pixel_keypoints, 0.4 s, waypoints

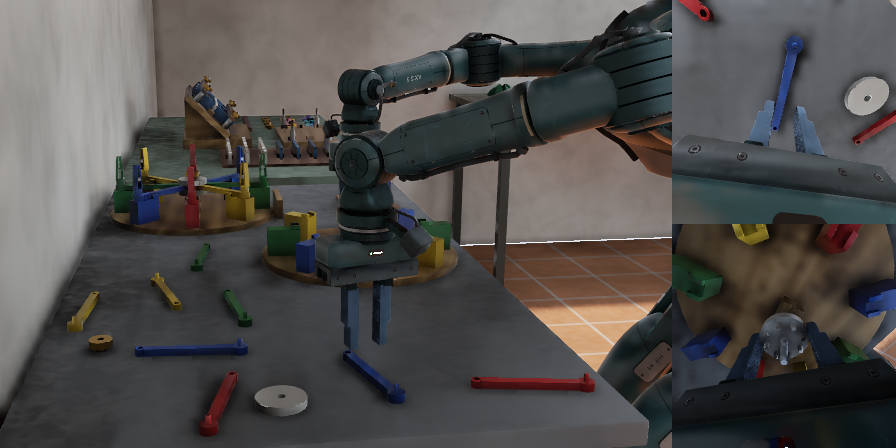R 41 -25 1497, 0 97 24, 65 -18 74, 56. L 35 130 1018, -1 97 24, -91 9 -40, 26. Base. Camera 427, 0 -97 -24

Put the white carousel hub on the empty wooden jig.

R523384502511492504534482500
